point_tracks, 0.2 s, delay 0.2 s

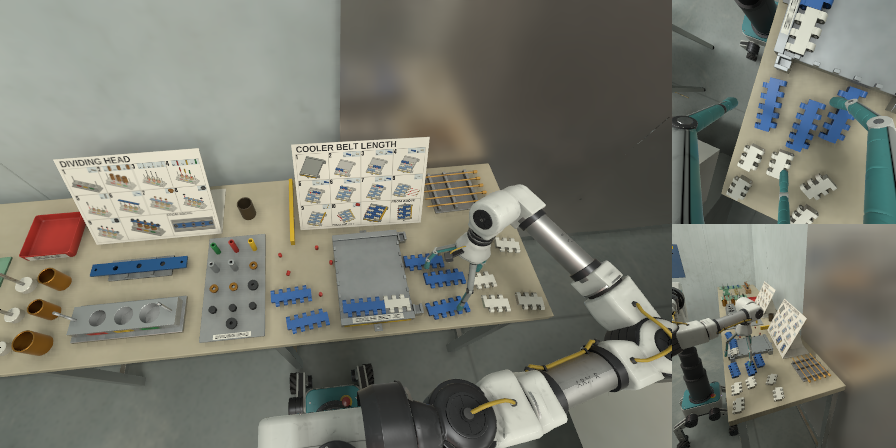R 341 161 936, -1 64 77, 7 -77 64, 155, tips 0 -84 199, 73 42 199, -73 42 199. Base. Head -6 60. Camera 996, -1 -50 -87
0: (467.1, 255.7, 0.844)
1: (459.0, 307.6, 0.880)
2: (448.9, 253.9, 0.992)
3: (0.000, -0.084, 0.199)
4: (0.073, 0.042, 0.199)
5: (-0.073, 0.042, 0.199)
base: (0.000, 0.000, 0.000)
head: (-0.100, 1.050)

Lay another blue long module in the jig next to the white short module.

0: (464.1, 259.5, 0.864)
1: (456.2, 310.1, 0.900)
2: (446.8, 257.2, 1.012)
3: (0.000, -0.083, 0.200)
4: (0.072, 0.041, 0.200)
